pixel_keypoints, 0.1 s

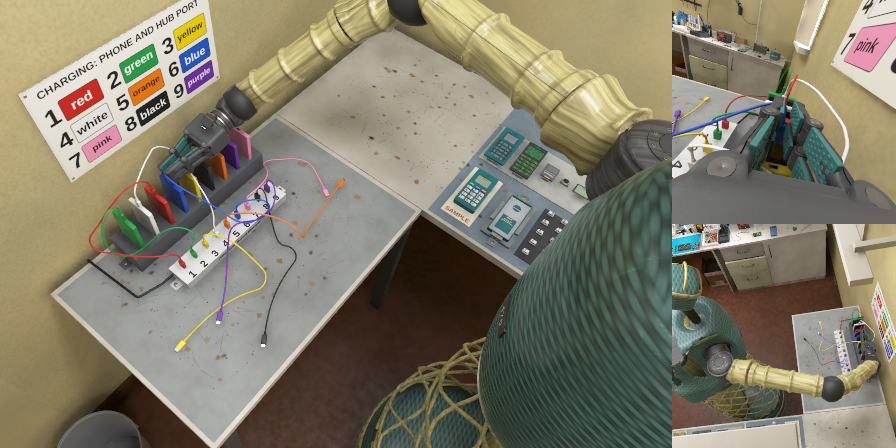R -370 -120 1152, -62 73 -29, -78 -56 28, 11. Camera 1117, 7 -53 -84

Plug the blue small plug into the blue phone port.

R373366502343428501330412505
